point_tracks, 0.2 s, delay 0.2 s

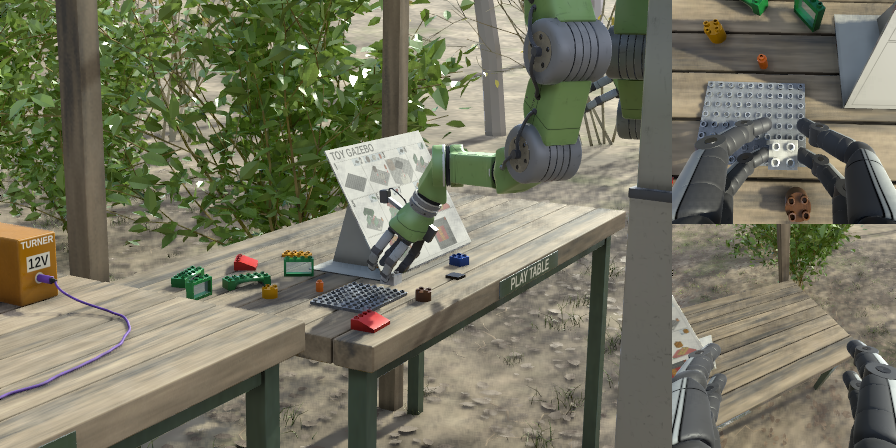R 630 -289 2513, -43 42 80, 85 -12 52, 126, tips 18 -74 147, 18 74 147, -18 74 147, -18 -74 147. L 99 87 2095, -44 78 44, 54 -17 83, 25, tips 18 20 147, 18 -20 147, -18 -23 147, -18 22 147. Base. Camera 585, 0 -98 -21
0: (633.2, 75.1, 2.417)
1: (577.8, 103.7, 2.475)
2: (621.7, 99.7, 2.551)
3: (0.018, -0.074, 0.147)
4: (0.018, 0.074, 0.147)
5: (-0.018, 0.074, 0.147)
6: (-0.018, -0.074, 0.147)
10: (413.8, 219.6, 2.041)
11: (390.6, 264.6, 2.113)
12: (379.4, 269.1, 2.076)
13: (0.018, 0.020, 0.147)
14: (0.018, -0.020, 0.147)
15: (-0.018, -0.023, 0.147)
16: (-0.018, 0.022, 0.147)
base: (0.000, 0.000, 0.000)

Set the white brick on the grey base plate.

0: (633.1, 75.0, 2.417)
1: (577.7, 103.7, 2.475)
2: (621.6, 99.7, 2.551)
10: (419.3, 226.4, 2.053)
11: (396.4, 270.9, 2.125)
12: (385.4, 275.7, 2.088)
14: (0.018, -0.021, 0.147)
15: (-0.018, -0.017, 0.146)
16: (-0.018, 0.016, 0.145)
